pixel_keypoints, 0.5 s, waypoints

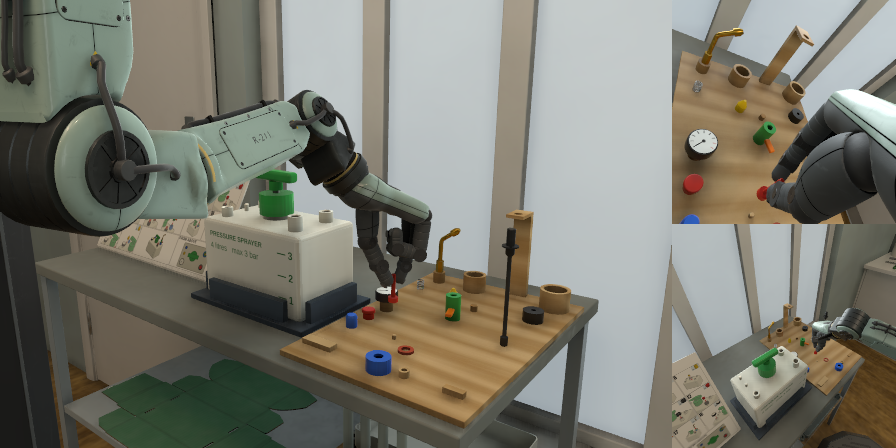R 84 73 852, 7 96 27, 95 -15 28, 0, tips 19 45 148, 22 66 150, 8 53 78, -13 50 70. Base. Camera 385, -1 -97 -24

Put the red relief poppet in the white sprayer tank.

R508339511505463510520459511t501506499i501496499m500501499r500501499 B500500500
